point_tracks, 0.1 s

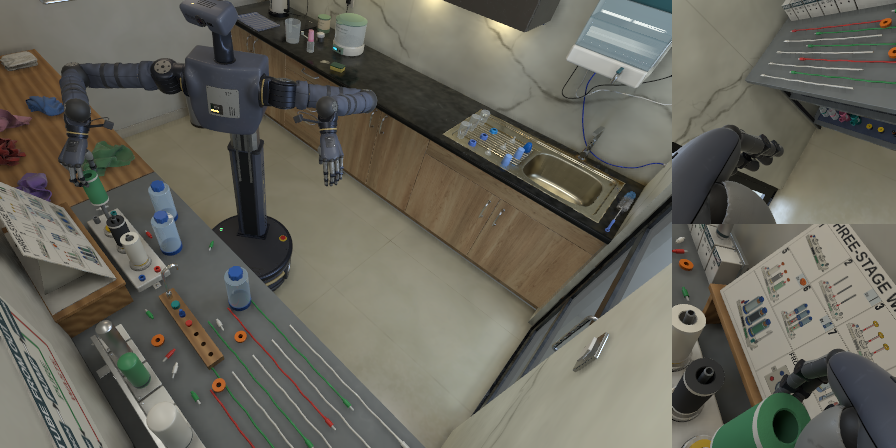R -849 -159 1280, -10 66 74, -9 74 -67, 50, tips 15 13 124, 24 78 126, 6 78 125, -10 43 56, -22 42 51. L -41 -186 1338, -11 67 74, -24 -74 63, 96, tips 15 12 123, 21 -106 124, 4 -106 125, -13 -107 122, -28 -104 102. Base. Camera 2079, 11 -67 -74
0: (73.0, 148.1, 1.192)
1: (92.8, 170.0, 1.304)
2: (82.0, 183.3, 1.257)
3: (0.015, 0.013, 0.124)
4: (0.024, 0.078, 0.126)
5: (0.006, 0.078, 0.125)
6: (-0.010, 0.043, 0.056)
7: (-0.022, 0.042, 0.051)
10: (326.5, 143.4, 1.250)
11: (319.9, 160.8, 1.375)
12: (327.2, 181.8, 1.302)
13: (0.015, 0.012, 0.123)
14: (0.021, -0.106, 0.124)
15: (0.004, -0.106, 0.125)
16: (-0.013, -0.107, 0.122)
17: (-0.028, -0.104, 0.102)
base: (0.000, 0.000, 0.000)

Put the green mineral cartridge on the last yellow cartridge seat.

0: (73.9, 150.5, 1.197)
1: (92.5, 173.5, 1.304)
2: (84.0, 184.0, 1.267)
3: (0.016, 0.032, 0.122)
4: (0.023, 0.068, 0.125)
5: (0.006, 0.069, 0.123)
6: (-0.010, 0.044, 0.056)
10: (326.5, 143.5, 1.250)
11: (319.9, 160.8, 1.375)
12: (327.2, 181.9, 1.302)
